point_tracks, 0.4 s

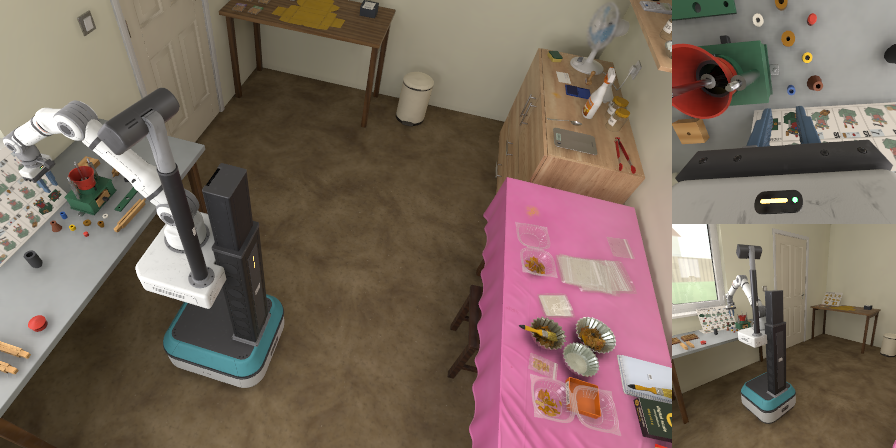R -1124 -149 1671, -1 65 76, -27 73 -63, 31. Base. Camera 1441, 7 -64 -77
0: (33.2, 162.0, 1.580)
1: (53.7, 180.8, 1.687)
2: (44.8, 189.6, 1.655)
base: (0.000, 0.000, 0.000)

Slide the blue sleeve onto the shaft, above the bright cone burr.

0: (41.6, 182.0, 1.640)
1: (59.6, 198.7, 1.748)
2: (51.0, 207.5, 1.716)
